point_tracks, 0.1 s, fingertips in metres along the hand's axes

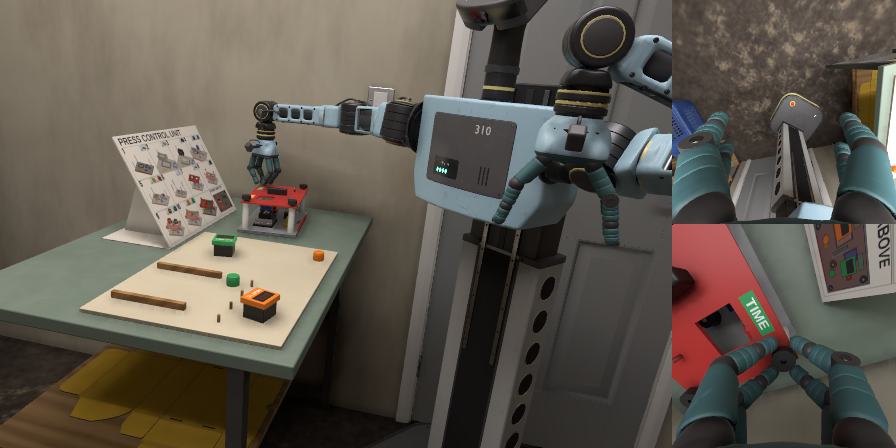R -237 -144 1576, -9 96 28, -85 -22 47, 12, tips 18 -14 131, 19 14 131, -19 14 131, -19 -14 131. L 283 -4 622, -9 95 28, -90 -20 39, 112, tips 19 66 131, 19 -66 131, -19 -66 131, -19 66 131. Base. Camera 1237, 9 -96 -28
0: (264.5, 142.3, 1.543)
1: (266.5, 179.9, 1.569)
2: (258.9, 178.2, 1.584)
3 thumb: (0.018, -0.014, 0.131)
4 index: (0.019, 0.014, 0.131)
5 middle: (-0.019, 0.014, 0.131)
6 ring: (-0.019, -0.014, 0.131)
10: (575.1, 126.4, 0.588)
11: (501.0, 210.5, 0.648)
12: (610.7, 230.7, 0.597)
13 thumb: (0.019, 0.066, 0.131)
14 index: (0.019, -0.066, 0.131)
15 middle: (-0.019, -0.066, 0.131)
16 ring: (-0.019, 0.066, 0.131)
base: (0.000, 0.000, 0.000)

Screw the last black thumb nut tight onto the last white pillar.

0: (264.5, 142.3, 1.543)
1: (265.3, 179.6, 1.571)
2: (260.3, 178.4, 1.582)
3 thumb: (0.018, -0.009, 0.131)
4 index: (0.019, 0.009, 0.131)
5 middle: (-0.019, 0.009, 0.131)
6 ring: (-0.019, -0.010, 0.131)
10: (575.4, 126.4, 0.588)
11: (501.1, 210.4, 0.648)
12: (610.8, 230.7, 0.597)
